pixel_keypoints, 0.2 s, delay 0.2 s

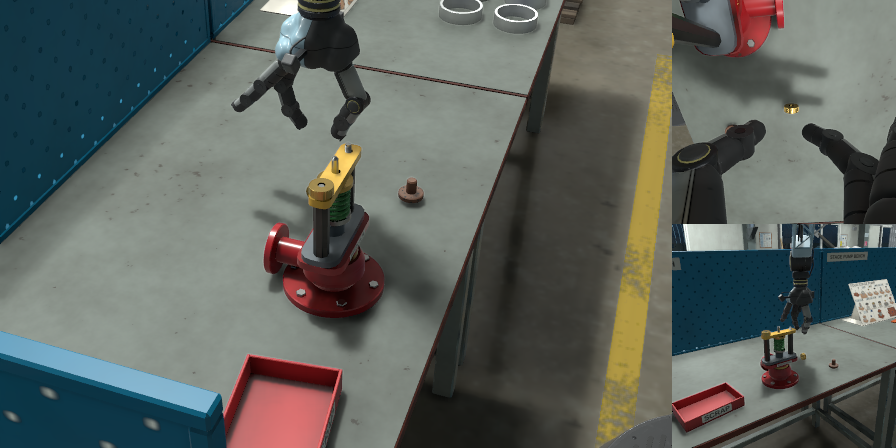R -25 -157 1376, -1 80 61, -89 -28 36, 42, tips 0 -34 176, 30 122 159, 0 32 178, -30 123 159. Camera 881, 1 -79 -61

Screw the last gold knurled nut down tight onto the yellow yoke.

R482299555500406553464390552t500500500i500503498m500500500r500502498
